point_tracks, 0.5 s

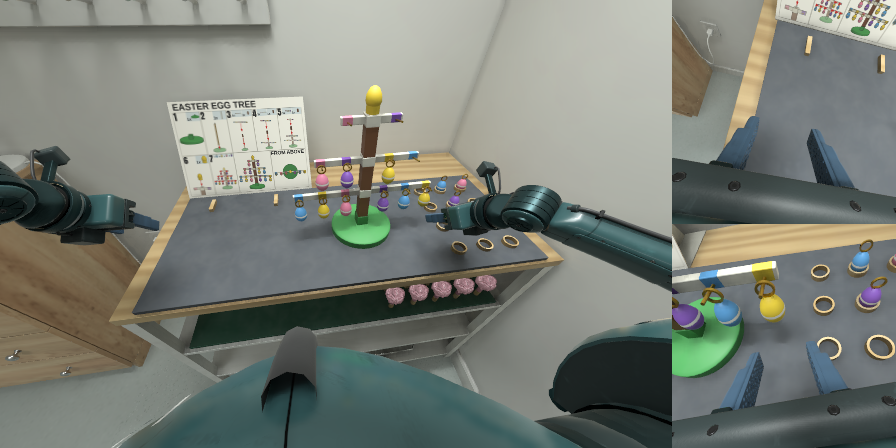R 263 -21 565, -24 1 97, 94 -23 24, 50. L -399 5 445, -8 20 98, 99 -9 10, 56. Base. Camera 1340, 0 -72 -70
0: (481.0, 211.5, 0.448)
1: (427.7, 217.6, 0.556)
2: (450.9, 211.5, 0.573)
10: (68.1, 210.2, 0.327)
11: (154.3, 223.7, 0.448)
12: (113.0, 227.4, 0.441)
base: (0.000, 0.000, 0.000)

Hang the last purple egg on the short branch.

0: (505.1, 197.6, 0.510)
1: (452.9, 204.5, 0.618)
2: (473.4, 199.6, 0.634)
10: (68.2, 210.2, 0.327)
11: (154.3, 223.7, 0.448)
12: (113.0, 227.4, 0.441)
